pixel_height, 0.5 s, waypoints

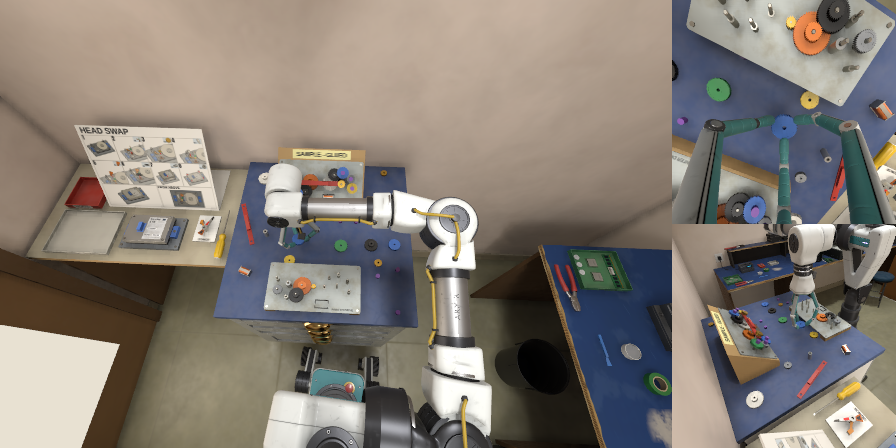R -121 834 397, 0 100 0, -99 0 11, 34, tips 0 -23 199, 20 12 199, -20 12 199. Base. Camera 905, 0 88 47, 100 0 0

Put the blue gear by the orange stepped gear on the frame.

R287272091500568500485t500510497i488492496m513491496
